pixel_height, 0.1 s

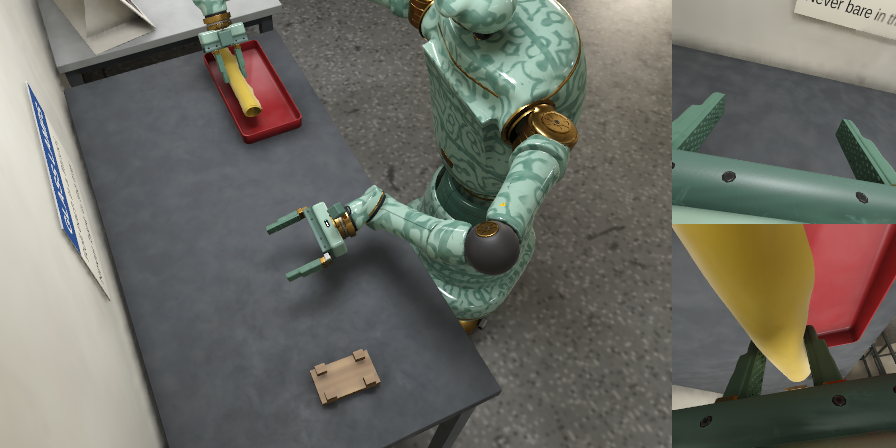R -256 1065 1191, 25 81 -54, 91 0 42, 37. L -105 1046 649, -90 22 -38, -38 0 92, 110. Base. Camera 1149, 0 82 57, 100 0 0

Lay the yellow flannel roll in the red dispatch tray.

R234074080501500499494 L281251103 B500500500
